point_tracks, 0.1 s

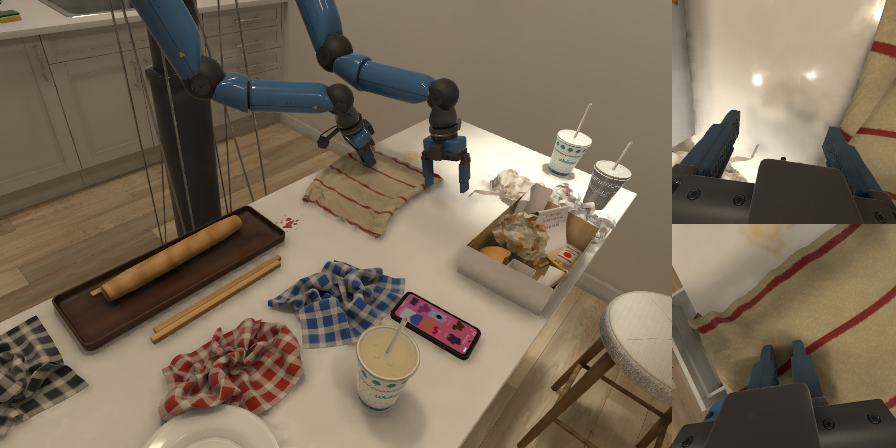R 91 -183 1233, 38 55 74, 45 59 -67, 19. L 282 -102 1111, 15 89 44, -72 -20 66, 90. Base. Camera 1560, 9 -77 -63
0: (352.3, 128.4, 1.144)
1: (363.7, 155.2, 1.246)
2: (370.6, 162.0, 1.220)
10: (443.3, 137.2, 1.058)
11: (426.7, 180.0, 1.147)
12: (465.1, 186.1, 1.074)
base: (0.000, 0.000, 0.000)

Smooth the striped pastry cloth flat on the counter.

0: (351.8, 130.3, 1.148)
1: (362.9, 157.1, 1.250)
2: (369.7, 163.9, 1.224)
10: (434.2, 138.4, 1.048)
11: (415.0, 179.5, 1.140)
12: (452.9, 188.7, 1.071)
